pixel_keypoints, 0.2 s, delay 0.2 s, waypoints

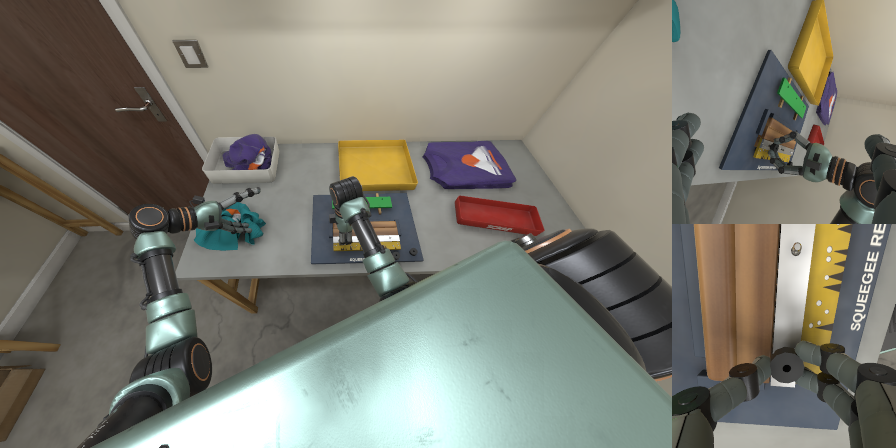R 25 41 789, 0 53 85, 16 84 -52, 15, tips 0 -16 144, 12 17 146, -12 15 146. L -256 -39 668, 70 -16 70, 41 -71 -57, 126, tips 0 75 145, 12 -74 147, -12 -74 147. Base. Camera 1554, 0 -53 -85

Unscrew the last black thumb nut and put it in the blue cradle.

R507485493505510488507518498t500518492i500485494m500484493 L370488500419450500410505500 B500500500
